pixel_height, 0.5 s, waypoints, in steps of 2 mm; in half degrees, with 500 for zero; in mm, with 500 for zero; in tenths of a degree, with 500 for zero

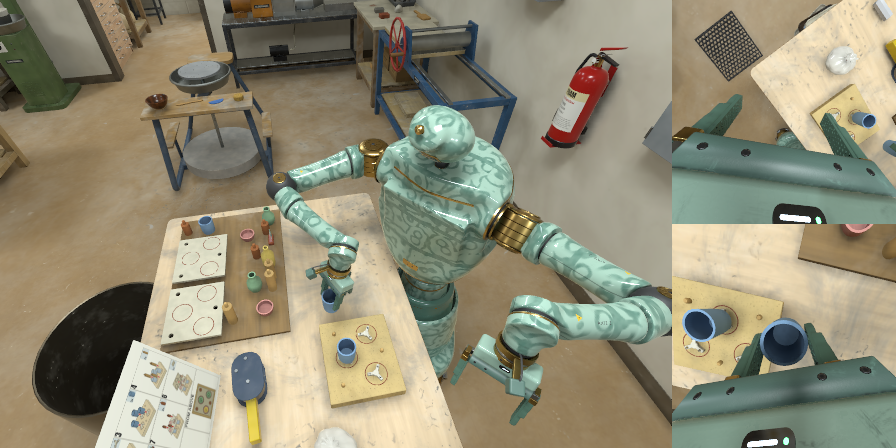R -43 938 592, -21 97 -14, -58 -1 82, 55. L 274 743 240, -22 94 -27, -79 0 62, 110. Base. Camera 1828, -2 72 70, 100 3 0

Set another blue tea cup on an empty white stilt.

R362317434499498500494 L483396542500500500500 B500500500
